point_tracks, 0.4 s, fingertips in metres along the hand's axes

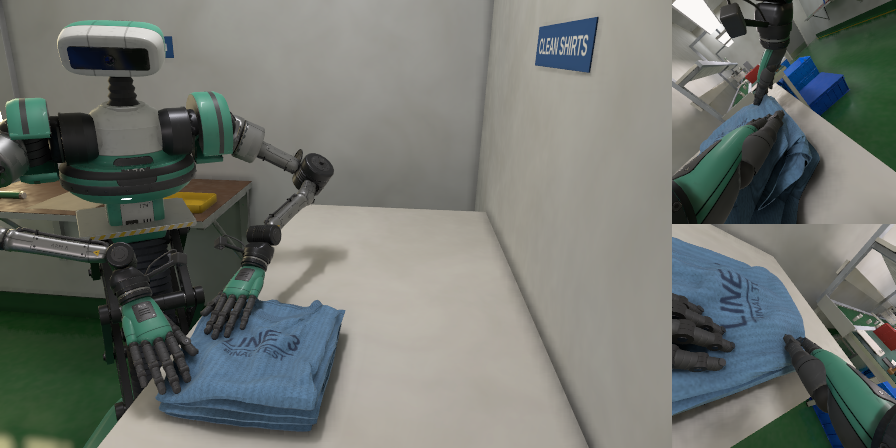R -320 270 962, 8 94 34, 57 23 -79, 29, tips 55 104 74, 27 143 97, 4 153 102, -18 145 97, -39 123 86. L -222 228 1115, -7 99 12, 26 -10 96, 30, tips 55 -104 74, 27 -143 98, 4 -154 101, -18 -145 97, -40 -123 85. Base. Camera 589, 0 -95 -32
0: (152.5, 310.2, 0.922)
1: (161.4, 360.5, 0.981)
2: (169.4, 372.4, 0.942)
3 thumb: (0.055, 0.104, 0.074)
4 index: (0.027, 0.143, 0.097)
5 middle: (0.004, 0.153, 0.102)
6 ring: (-0.018, 0.145, 0.097)
7 little: (-0.039, 0.123, 0.086)
10: (235.5, 273.6, 1.100)
11: (238.2, 324.2, 1.138)
12: (227.8, 330.9, 1.091)
13 thumb: (0.055, -0.104, 0.074)
14 index: (0.027, -0.143, 0.098)
15 middle: (0.004, -0.154, 0.101)
16 ring: (-0.018, -0.145, 0.097)
17 little: (-0.040, -0.123, 0.085)
base: (0.000, 0.000, 0.000)

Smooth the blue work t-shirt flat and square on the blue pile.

0: (153.3, 311.1, 0.922)
1: (162.0, 361.0, 0.982)
2: (169.7, 372.5, 0.946)
3 thumb: (0.056, 0.104, 0.074)
4 index: (0.028, 0.141, 0.099)
5 middle: (0.006, 0.149, 0.106)
6 ring: (-0.017, 0.145, 0.097)
7 little: (-0.039, 0.123, 0.085)
10: (241.1, 268.5, 1.129)
11: (243.6, 317.7, 1.168)
12: (233.2, 324.2, 1.120)
14 index: (0.027, -0.149, 0.088)
15 middle: (0.004, -0.153, 0.103)
16 ring: (-0.018, -0.144, 0.098)
